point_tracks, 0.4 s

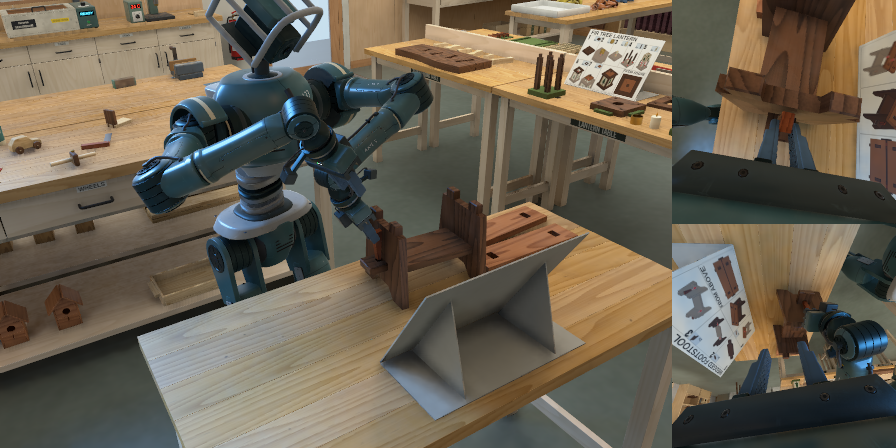R 31 -76 1188, 44 53 72, -69 -31 65, 38. L 88 28 1439, 47 67 58, 41 41 -81, 15. Base. Camera 1726, -4 -88 -47
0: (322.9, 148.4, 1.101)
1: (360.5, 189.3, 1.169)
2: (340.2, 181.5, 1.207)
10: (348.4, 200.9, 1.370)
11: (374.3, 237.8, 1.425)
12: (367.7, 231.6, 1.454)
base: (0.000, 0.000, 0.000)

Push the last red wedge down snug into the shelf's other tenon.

10: (348.8, 205.9, 1.377)
11: (373.3, 241.1, 1.438)
12: (369.4, 237.4, 1.455)
